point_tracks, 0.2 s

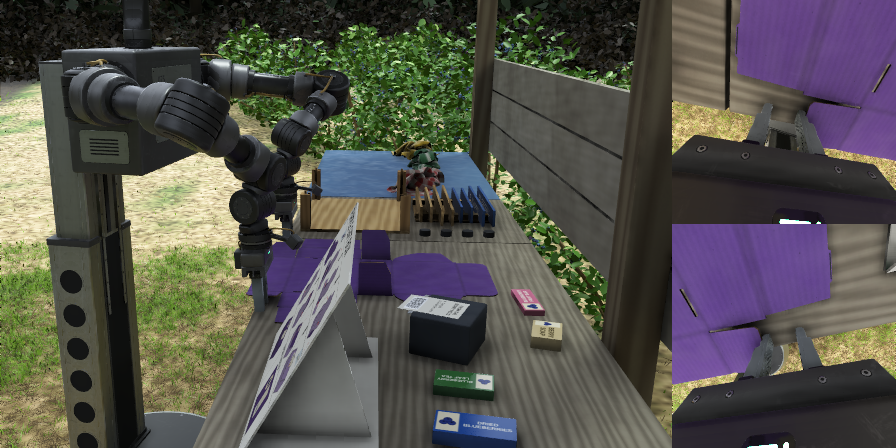R -155 161 1453, 5 97 25, -6 26 -96, 33. L -127 45 1883, 5 96 27, -6 27 -96, 34. Base. Camera 562, 1 -96 -27
0: (255.5, 245.2, 1.423)
1: (262.3, 296.1, 1.478)
2: (258.0, 305.4, 1.427)
10: (284.5, 196.2, 1.850)
11: (286.2, 242.7, 1.857)
12: (288.8, 236.8, 1.908)
base: (0.000, 0.000, 0.000)

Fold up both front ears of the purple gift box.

0: (255.2, 236.6, 1.426)
1: (263.0, 287.3, 1.484)
2: (258.6, 296.7, 1.431)
10: (283.2, 190.8, 1.836)
11: (285.4, 237.8, 1.841)
12: (288.1, 231.9, 1.894)
